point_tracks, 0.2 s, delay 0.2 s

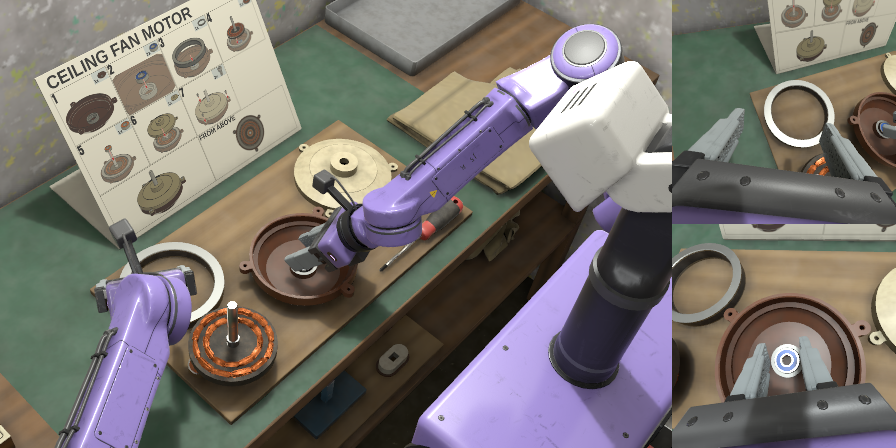R -53 43 1345, -63 26 73, 43 -66 61, 38. L -262 82 1171, -25 -8 96, 96 -17 24, 94. Base. Camera 1924, 8 -65 -75
0: (350.8, 231.1, 1.257)
1: (293.0, 263.4, 1.327)
2: (309.8, 238.1, 1.362)
10: (147.1, 296.8, 1.055)
11: (185.1, 275.0, 1.184)
12: (100.8, 290.6, 1.157)
base: (0.000, 0.000, 0.000)

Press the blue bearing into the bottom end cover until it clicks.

0: (350.7, 231.7, 1.258)
1: (296.2, 259.1, 1.335)
2: (306.7, 243.4, 1.357)
10: (147.1, 296.8, 1.055)
11: (185.1, 275.0, 1.184)
12: (100.9, 290.6, 1.157)
